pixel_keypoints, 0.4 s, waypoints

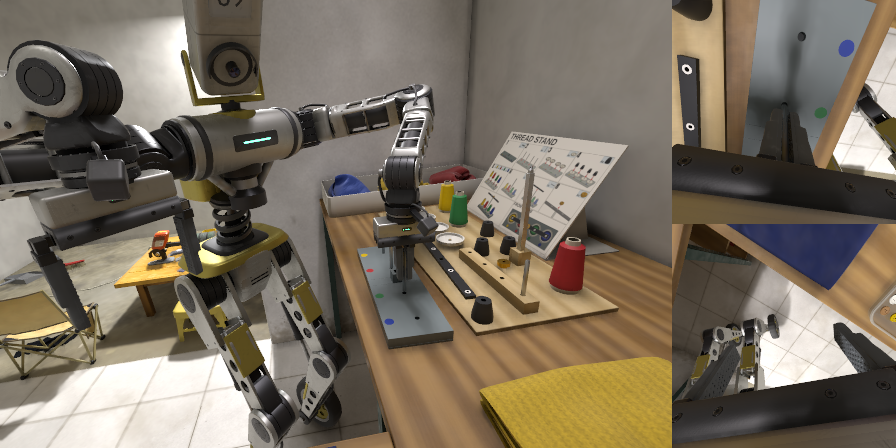R -216 70 352, 9 93 35, -61 33 -72, 110. L 141 101 648, 9 93 35, -99 11 -4, 7. Base. Camera 1208, -9 -93 -35

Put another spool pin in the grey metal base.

R271436500 L566502510562582510571581509 B500500500
